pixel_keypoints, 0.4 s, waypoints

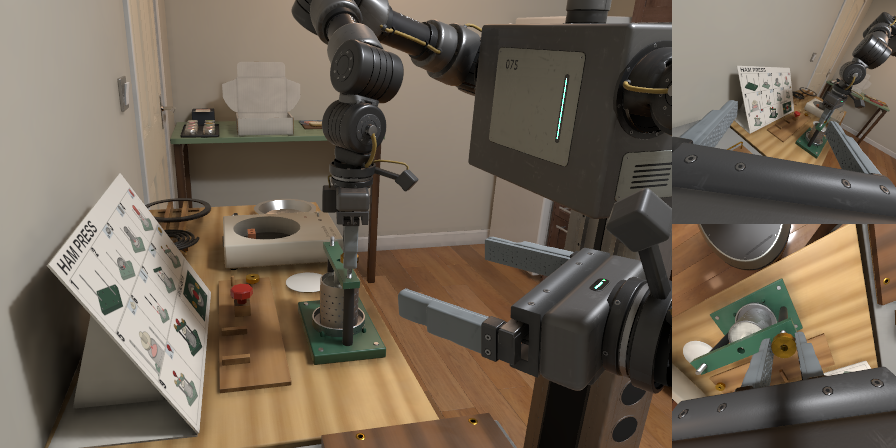R 22 51 861, -2 94 34, 1 34 -94, 28. L 101 42 434, -70 -19 69, 71 -31 63, 110. Camera 1364, 2 -94 -34

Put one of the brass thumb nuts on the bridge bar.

R516442503513543497514557508 L780645500
